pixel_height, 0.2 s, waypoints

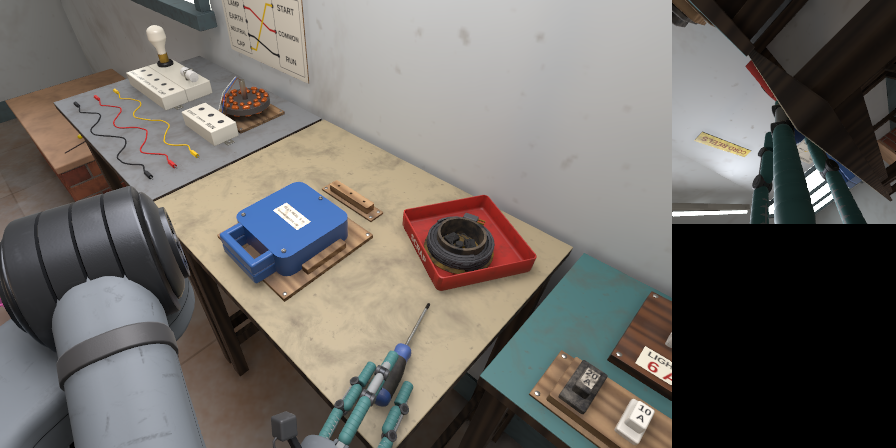R 54 567 281, 52 10 85, -6 100 -8, 54. Base. Camera 594, -3 68 73, 100 4 0

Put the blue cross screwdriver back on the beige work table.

R387373029500500500499
